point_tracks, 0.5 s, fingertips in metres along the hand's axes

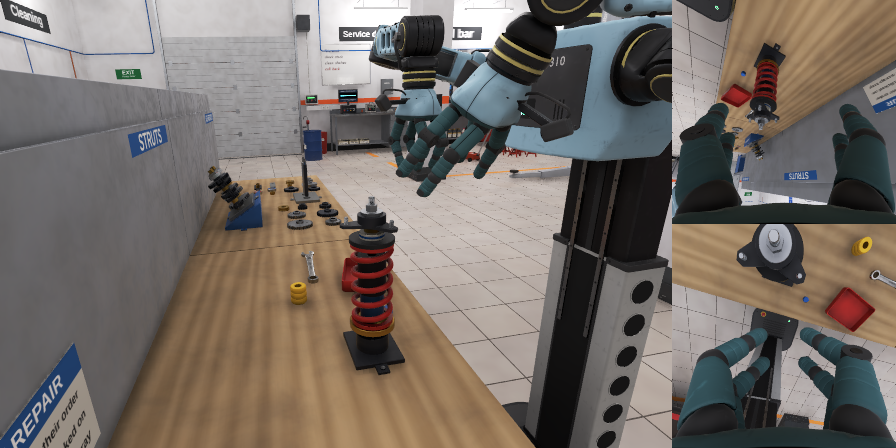R 157 -122 742, 4 95 32, -48 -26 84, 33, tips 18 -25 131, 19 24 131, -19 25 131, -19 -25 131. L 144 -72 499, -33 70 64, -73 24 -64, 112, tips 19 66 131, 19 -66 131, -19 -66 131, -19 66 131. Base. Camera 1264, -3 -95 -31
0: (417.3, 95.5, 0.704)
1: (424.7, 162.3, 0.720)
2: (406.9, 158.8, 0.764)
3 thumb: (0.018, -0.025, 0.131)
4 index: (0.019, 0.024, 0.131)
5 middle: (-0.019, 0.025, 0.131)
6 ring: (-0.019, -0.025, 0.131)
10: (501.0, 82.7, 0.422)
11: (415.1, 176.1, 0.457)
12: (470.5, 161.2, 0.541)
13 thumb: (0.019, 0.066, 0.131)
14 index: (0.019, -0.066, 0.131)
15 middle: (-0.019, -0.066, 0.131)
16 ring: (-0.019, 0.066, 0.131)
base: (0.000, 0.000, 0.000)

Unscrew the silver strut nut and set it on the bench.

0: (380.8, 121.9, 0.665)
1: (385.1, 192.4, 0.678)
2: (376.4, 186.1, 0.727)
5 middle: (-0.019, 0.024, 0.131)
6 ring: (-0.019, -0.024, 0.131)
10: (500.6, 82.9, 0.422)
11: (414.7, 176.4, 0.457)
12: (470.2, 161.3, 0.541)
